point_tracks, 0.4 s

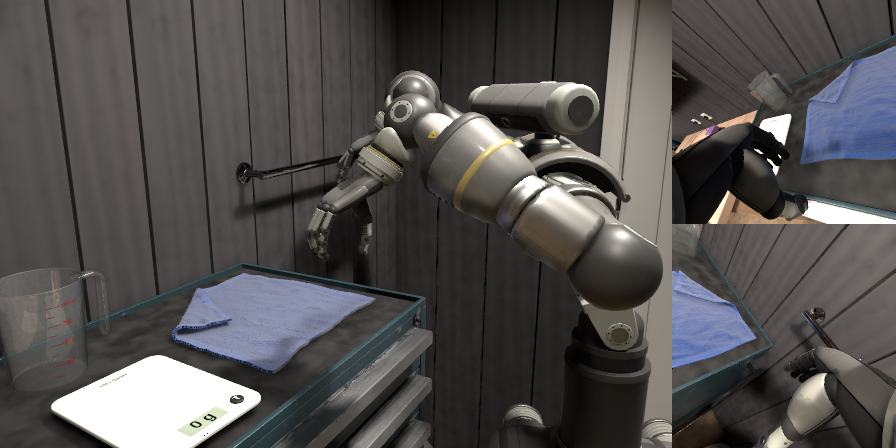R 59 -92 1194, 2 97 23, -97 -4 24, 81, tips 13 -10 103, 18 89 104, 3 90 105, -11 90 102, -24 88 86. L 10 36 797, 4 97 23, 99 -6 11, 43, tips 13 -11 105, 18 -67 106, 3 -68 105, -10 -67 102, -23 -71 92. Camera 1353, -2 -97 -23
0: (362.0, 123.0, 1.166)
1: (385.9, 180.4, 1.182)
2: (339.6, 179.6, 1.206)
3: (0.013, -0.010, 0.103)
4: (0.018, 0.089, 0.104)
5: (0.003, 0.090, 0.105)
6: (-0.011, 0.090, 0.102)
7: (-0.024, 0.088, 0.086)
10: (338.9, 164.1, 0.769)
11: (363.7, 246.5, 0.801)
12: (319.6, 249.6, 0.794)
13: (0.013, -0.011, 0.105)
14: (0.018, -0.067, 0.106)
15: (0.003, -0.068, 0.105)
16: (-0.010, -0.067, 0.102)
17: (-0.023, -0.071, 0.092)

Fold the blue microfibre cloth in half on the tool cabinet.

0: (361.5, 123.3, 1.167)
1: (385.5, 180.7, 1.183)
2: (339.3, 179.9, 1.207)
10: (282.5, 187.4, 0.830)
11: (302.9, 262.1, 0.867)
12: (271.6, 267.0, 0.850)
13: (0.013, -0.024, 0.103)
14: (0.018, -0.059, 0.105)
15: (0.003, -0.064, 0.105)
16: (-0.010, -0.063, 0.102)
17: (-0.023, -0.065, 0.092)
